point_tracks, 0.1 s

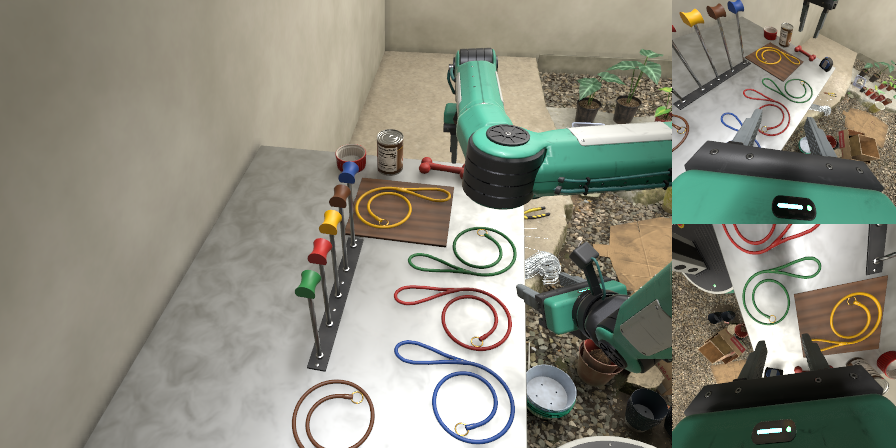R 295 -147 1152, 10 78 62, -96 -9 27, 52. L 331 99 824, -15 -16 98, 97 -23 11, 63. Camera 942, -7 -72 -69
0: (471.1, 107.1, 1.077)
1: (484.6, 157.6, 1.142)
2: (451.3, 155.9, 1.161)
10: (591.4, 309.4, 0.706)
11: (567.6, 278.8, 0.828)
12: (519.4, 291.7, 0.819)

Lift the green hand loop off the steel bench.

0: (466.9, 118.6, 1.087)
1: (479.2, 166.6, 1.157)
2: (448.1, 167.3, 1.167)
10: (579.4, 310.3, 0.739)
11: (556.6, 274.4, 0.858)
12: (513.3, 293.8, 0.853)
